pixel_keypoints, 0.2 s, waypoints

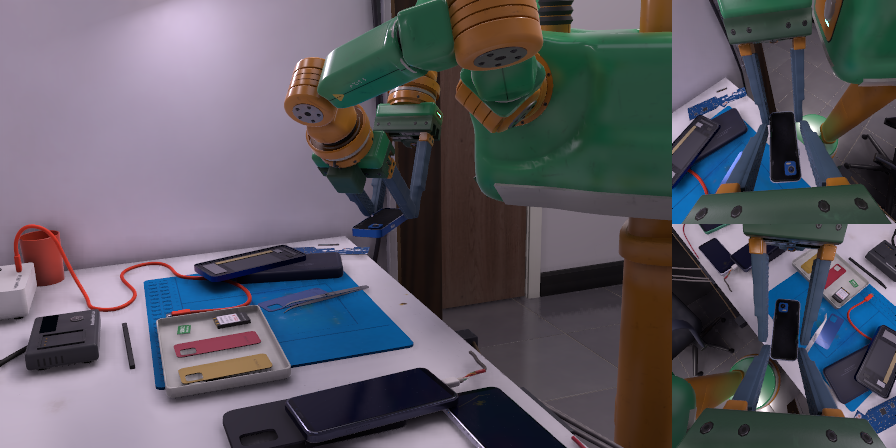R 75 -22 948, -17 96 -24, -88 -4 47, 39. L 64 -21 921, 38 49 79, 89 6 -46, 46. Camera 1106, -5 -96 -26

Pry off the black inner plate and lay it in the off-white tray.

R571345500575474502540472497 L515395500574478500526474500
